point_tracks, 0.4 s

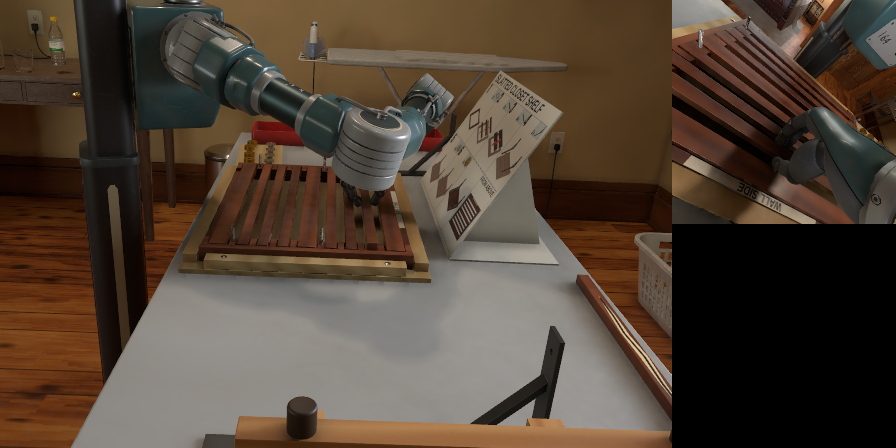R 58 -49 1241, -5 93 36, -100 -3 -4, 15, tips 15 31 124, 24 62 125, 6 61 125, -10 43 56, -22 42 51. Base. Camera 464, 5 -93 -38
0: (368.9, 137.2, 1.197)
1: (373.9, 198.2, 1.241)
2: (355.7, 197.6, 1.240)
3: (0.015, 0.031, 0.124)
4: (0.024, 0.062, 0.125)
5: (0.006, 0.061, 0.125)
6: (-0.010, 0.043, 0.056)
7: (-0.022, 0.042, 0.051)
base: (0.000, 0.000, 0.000)

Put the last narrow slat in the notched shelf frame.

0: (368.7, 137.5, 1.198)
1: (375.4, 198.6, 1.242)
2: (354.1, 197.9, 1.240)
3: (0.015, 0.028, 0.124)
4: (0.024, 0.064, 0.125)
5: (0.006, 0.066, 0.125)
6: (-0.011, 0.043, 0.056)
